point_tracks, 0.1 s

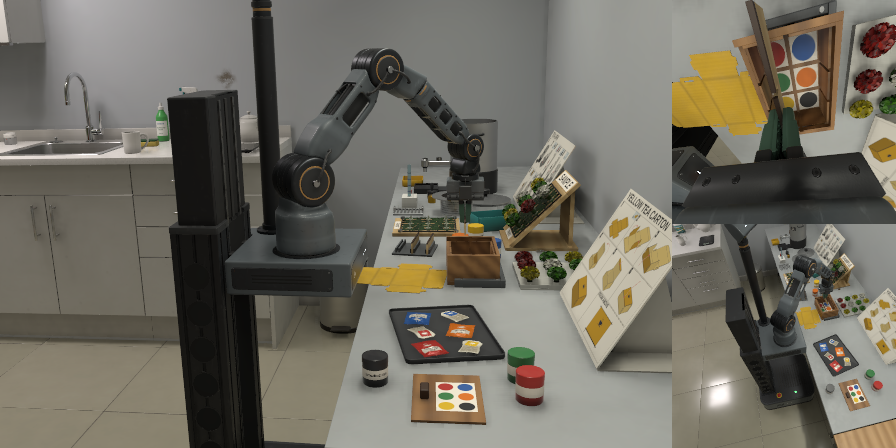R 343 -19 1889, 4 97 25, 99 0 -16, 3. Base. Camera 616, -3 -97 -25
0: (464.4, 171.3, 1.859)
1: (459.5, 215.8, 1.891)
2: (468.4, 215.9, 1.887)
base: (0.000, 0.000, 0.000)

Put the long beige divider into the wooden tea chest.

0: (470.7, 181.4, 1.845)
1: (466.5, 226.2, 1.875)
2: (474.4, 226.2, 1.872)
